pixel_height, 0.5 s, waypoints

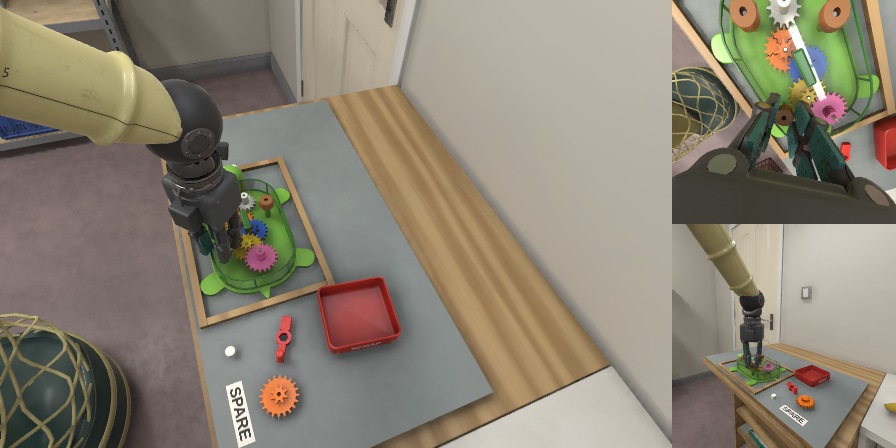R -148 513 328, 0 100 0, 91 0 -42, 22. Camera 594, 5 81 58, 100 -6 0

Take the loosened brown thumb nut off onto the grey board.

R219240081500378499479
